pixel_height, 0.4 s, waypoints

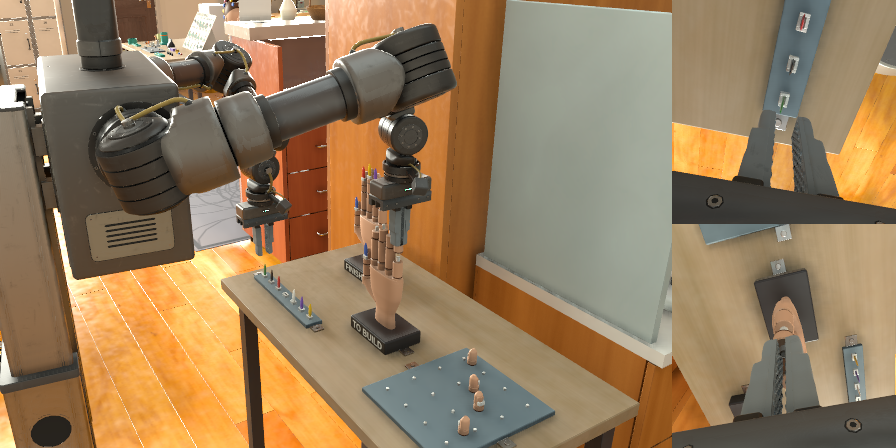R 116 513 1148, 0 100 -1, -86 -1 -51, 5. L -177 663 1425, 0 100 0, -86 0 -51, 15. Base. Camera 749, 0 39 92, 100 1 0

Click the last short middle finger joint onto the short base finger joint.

R397251208500500500495 L263248086 B500500500
